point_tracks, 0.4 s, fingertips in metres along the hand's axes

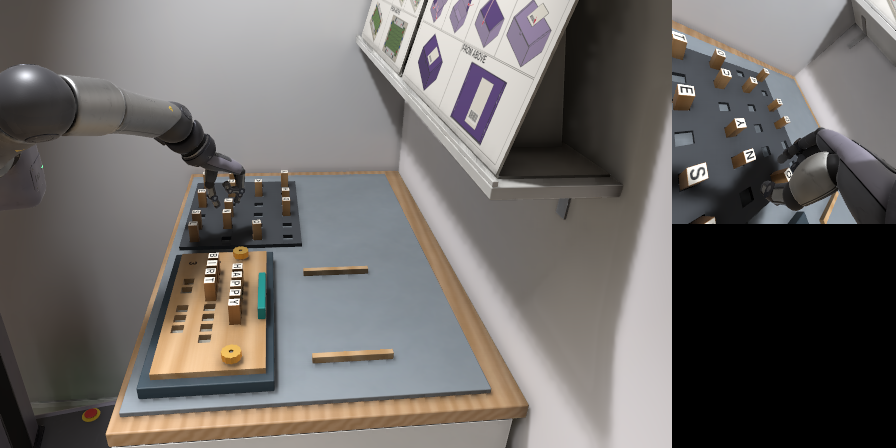R -216 -47 1058, -4 89 46, 83 -23 51, 17, tips 12 19 104, 13 60 106, 5 36 62, -9 33 55. Base. Camera 552, 3 -88 -47
0: (222.3, 141.3, 1.002)
1: (217.3, 201.1, 1.048)
2: (234.6, 197.2, 1.067)
3 thumb: (0.012, 0.019, 0.104)
4 index: (0.013, 0.060, 0.106)
5 middle: (0.005, 0.036, 0.062)
6 ring: (-0.009, 0.033, 0.055)
base: (0.000, 0.000, 0.000)

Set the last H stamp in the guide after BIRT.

0: (263.4, 125.9, 1.090)
1: (256.9, 180.7, 1.142)
2: (274.0, 179.3, 1.151)
3 thumb: (0.012, 0.019, 0.105)
4 index: (0.013, 0.060, 0.105)
5 middle: (0.006, 0.037, 0.062)
